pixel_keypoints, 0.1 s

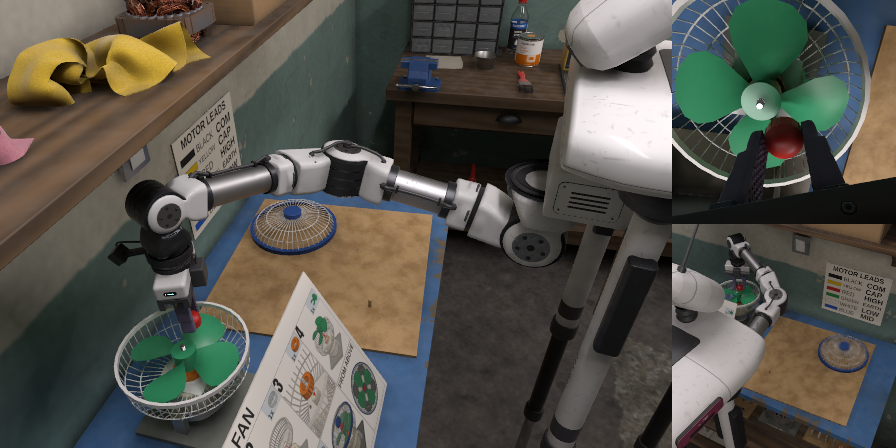R -245 156 868, 5 80 59, -12 -59 80, 31. Base. Camera 850, -3 -80 -59

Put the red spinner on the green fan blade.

R326579491343666506344652477 B500500500
